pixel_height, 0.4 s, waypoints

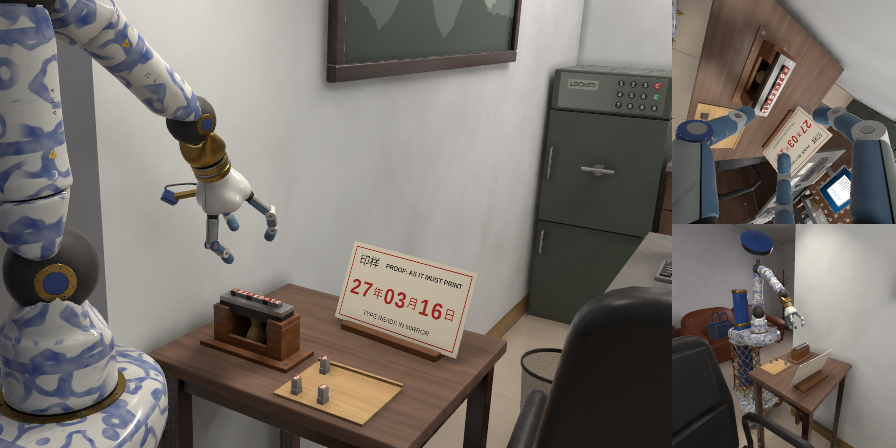R -148 378 1184, 25 87 43, 47 -50 73, 73, tips 0 -45 147, 38 23 146, -38 22 147. Base. Camera 608, 1 28 96, 100 -3 0

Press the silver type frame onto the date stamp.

R241236232500500501499t500499500i500500500m500500500 B500500500
